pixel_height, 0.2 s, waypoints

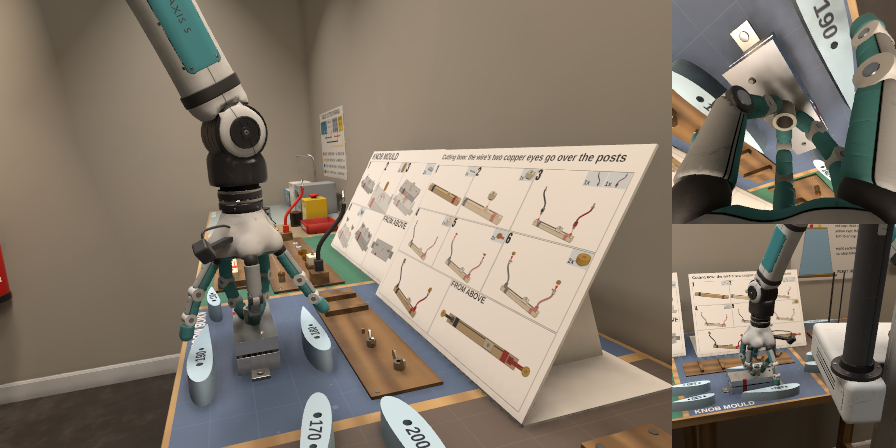R -137 222 593, -2 100 4, -33 -5 94, 17, tips 0 -16 145, 90 -29 145, 10 14 146, -10 14 146, -97 -31 142. Base. Camera 284, -1 17 99, 100 7 0

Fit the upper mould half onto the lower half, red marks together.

R252313058500500500485t500522485i501500500m484480483r515483485l497499498 B500500500
